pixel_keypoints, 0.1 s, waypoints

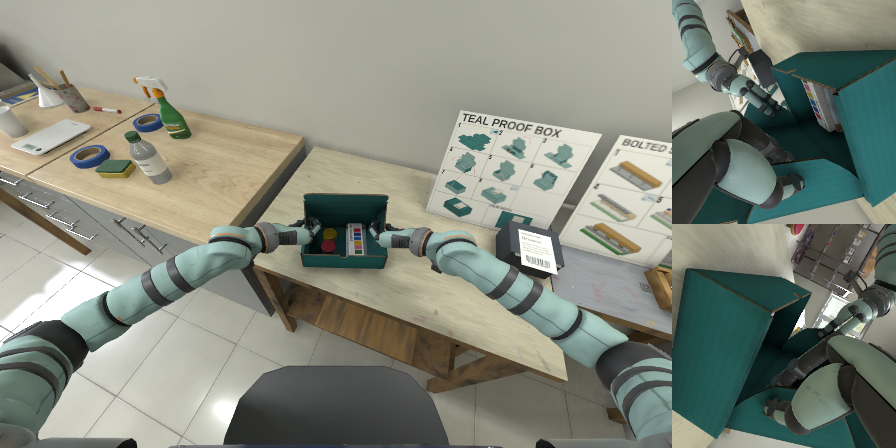R 113 5 629, -18 -46 87, -98 17 -11, 0, tips 12 30 103, 19 40 105, 3 41 102. L -70 -4 602, 20 -45 87, -97 -19 13, 0, tips 13 -31 103, 17 -41 105, 3 -46 103. Base. Head 0 48. Camera 593, 0 -62 -78

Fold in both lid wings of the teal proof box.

R563551527546508517539511516t502516494i497488494m500500500 L451550526467506516474509515t501485494i499515493m500499500 B500500500 E501500
